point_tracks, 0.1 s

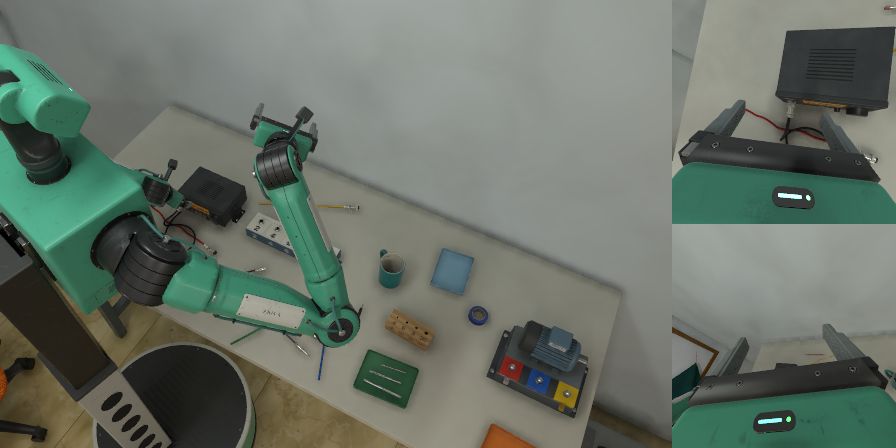R -107 -228 1242, 1 -58 81, 92 31 22, 110. L -525 -97 1844, -2 -1 100, 83 56 2, 110. Base. Camera 2388, 2 -59 -81
0: (281.2, 144.1, 1.145)
1: (257.2, 107.5, 1.228)
2: (313.6, 128.6, 1.256)
10: (161.9, 191.3, 1.724)
11: (189.3, 204.1, 1.846)
12: (155.7, 181.7, 1.843)
base: (0.000, 0.000, 0.000)

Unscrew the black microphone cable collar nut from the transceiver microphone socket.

0: (281.1, 144.1, 1.145)
1: (257.1, 107.5, 1.228)
2: (313.5, 128.6, 1.256)
10: (162.2, 191.5, 1.725)
11: (189.4, 204.4, 1.847)
12: (155.8, 181.8, 1.843)
